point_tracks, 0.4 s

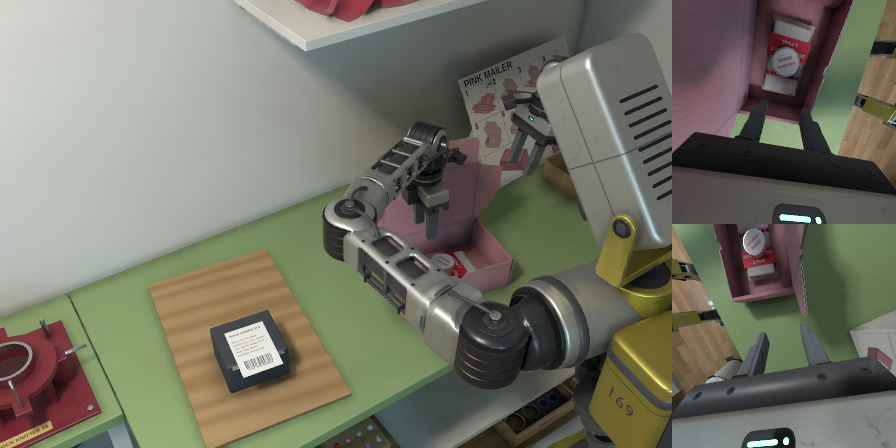R 402 -132 1488, -23 82 52, -40 -56 72, 44. L 184 3 1412, 7 77 64, 35 58 -74, 44. Base. Camera 1060, -2 -78 -63
0: (541.4, 112.0, 1.426)
1: (529.2, 169.8, 1.465)
2: (511.6, 155.0, 1.511)
10: (424.8, 177.2, 1.335)
11: (431.2, 233.6, 1.388)
12: (417.3, 215.5, 1.436)
base: (0.000, 0.000, 0.000)

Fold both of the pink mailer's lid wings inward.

0: (531.0, 102.6, 1.422)
1: (521.6, 160.9, 1.463)
2: (504.0, 146.6, 1.509)
10: (384.4, 163.5, 1.289)
11: (396.5, 221.7, 1.341)
12: (383.7, 203.8, 1.389)
